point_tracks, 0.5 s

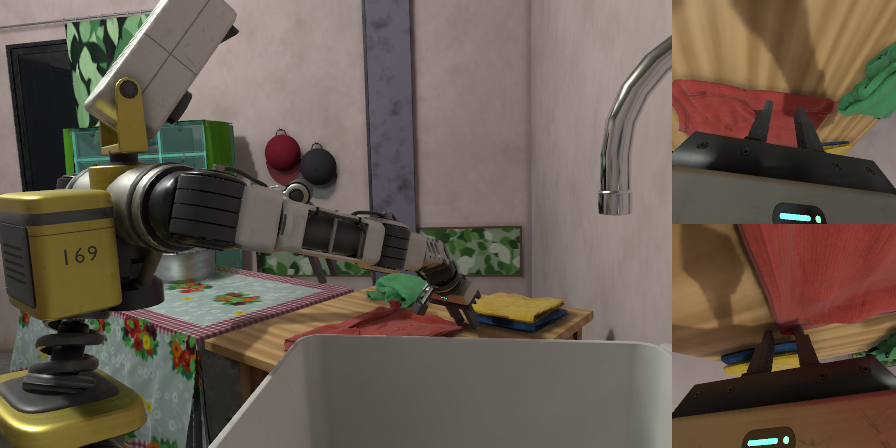R 297 221 1236, 47 74 49, -67 -6 74, 29. L -20 122 1306, 32 93 18, 68 -36 64, 31. Base. Camera 400, -5 -99 -12
0: (446.2, 284.3, 1.178)
1: (475.0, 322.4, 1.219)
2: (456.8, 318.3, 1.254)
10: (310.3, 227.4, 1.284)
11: (334.0, 269.4, 1.322)
12: (319.3, 278.4, 1.290)
base: (0.000, 0.000, 0.000)

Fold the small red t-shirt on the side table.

0: (444.1, 285.9, 1.182)
1: (470.5, 323.7, 1.227)
2: (456.5, 320.5, 1.254)
10: (310.5, 227.6, 1.284)
11: (334.2, 269.5, 1.323)
12: (319.5, 278.5, 1.290)
